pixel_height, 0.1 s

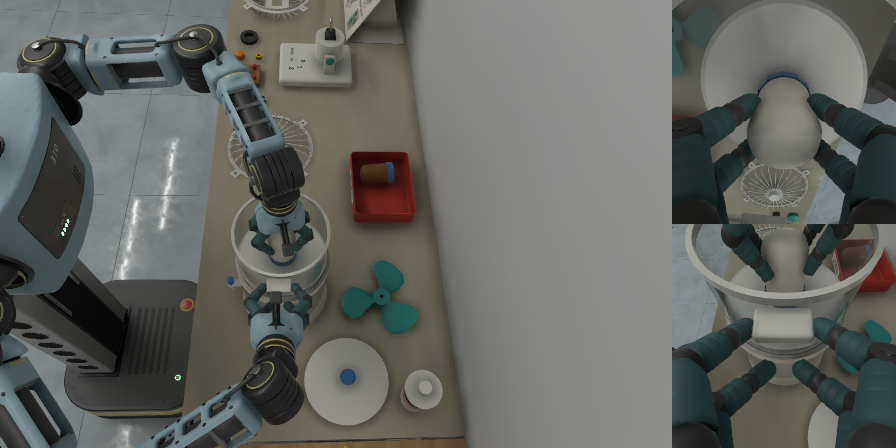R -46 817 303, -3 57 82, 100 0 3, 39, tips 18 -28 132, 19 27 131, -19 14 128, -19 -14 128. L -48 825 424, 0 100 0, -98 0 -21, 32, tips 20 24 129, 19 -24 131, -19 -24 130, -19 24 130. Base. Camera 1100, 6 87 49, 100 -7 0

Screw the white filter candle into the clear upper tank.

R279297283500500500485t500512497i499484496m500498499r500502499 L281238275500513500485t499470485i500547469m500546469r500453469 B500500500
